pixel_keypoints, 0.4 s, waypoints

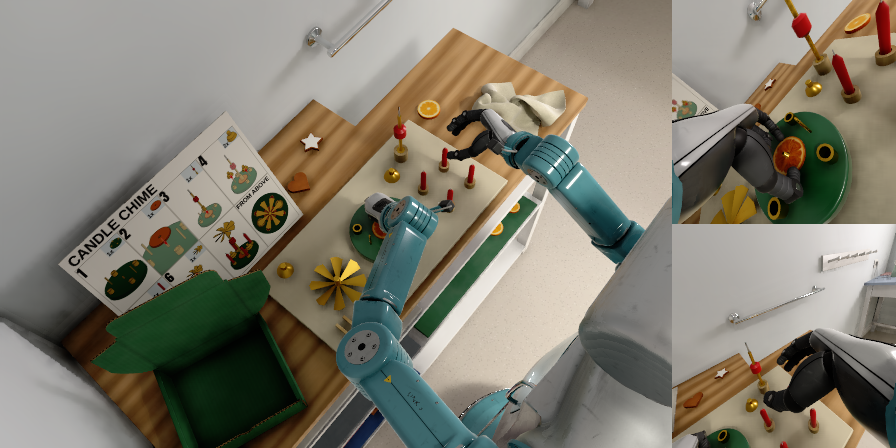R 230 -160 1164, -67 21 71, 17 -89 43, 44, tips 15 17 124, 24 76 125, 6 76 125. L 105 4 1276, 12 45 88, 63 65 -42, 30, tips 15 -16 113, 17 -75 113, 6 -45 62. Base. Camera 2027, -12 -45 -88

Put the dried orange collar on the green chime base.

R670344501615398499618354501t500500500i500500500m500501500 L545460501557515500539489502t499502503i500498504m500500500 B500500500
